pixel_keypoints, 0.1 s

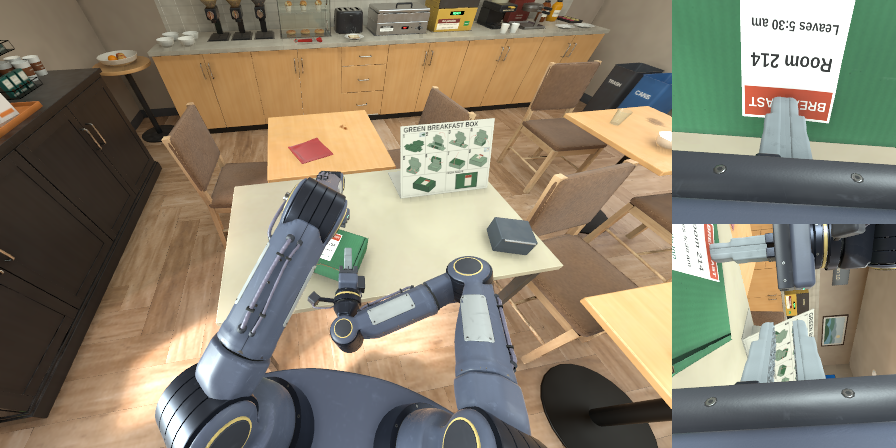R 35 88 738, 4 -75 66, 0 -67 -75, 14. L -14 30 896, 1 66 75, -92 -28 26, 0. Base. Camera 779, 0 -66 -75

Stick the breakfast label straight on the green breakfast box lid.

R511601501511549501511539501 L494477504492511503498514503 B500500500
